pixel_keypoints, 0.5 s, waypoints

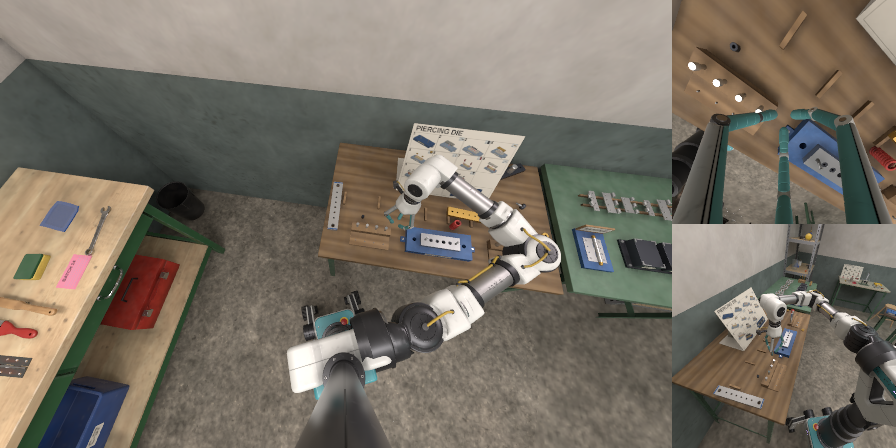R 252 -10 922, 1 38 92, 100 1 -2, 24, tips 0 -19 200, 16 9 199, -16 9 200. Base. Camera 937, -1 -37 -93

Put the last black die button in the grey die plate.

R534463548525485539536479546t500500500i500500500m500499500 B500500500
